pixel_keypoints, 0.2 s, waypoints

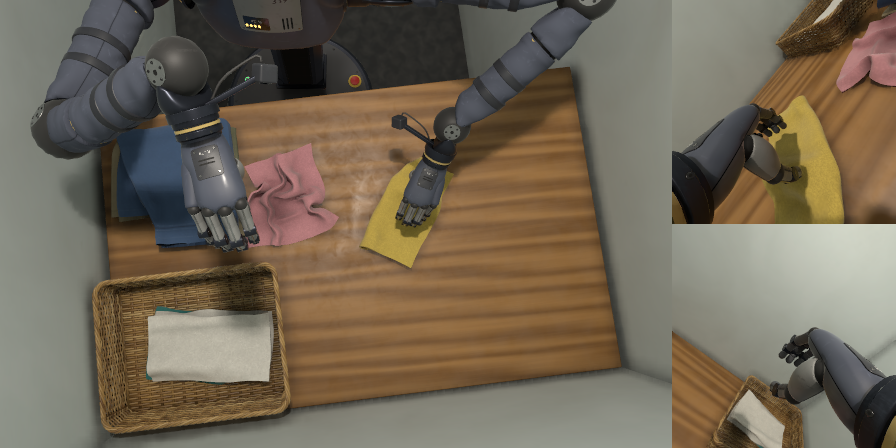R -127 -3 690, 13 56 82, 24 78 -57, 40, tips 15 19 124, 21 74 126, 4 74 126, -12 75 122, -27 76 109. L 164 -51 1120, -8 29 95, 36 -88 30, 67, tips 15 -6 124, 21 -87 125, 4 -88 125, -12 -88 122, -27 -86 110. Base. Camera 1169, 0 -10 -100

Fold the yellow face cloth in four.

R381413499407470501413523497t500499500i500500500m500500500l501500500 L573475494570468494556522499t500502500i500498500m500498500r500498500l499495498 B500500500
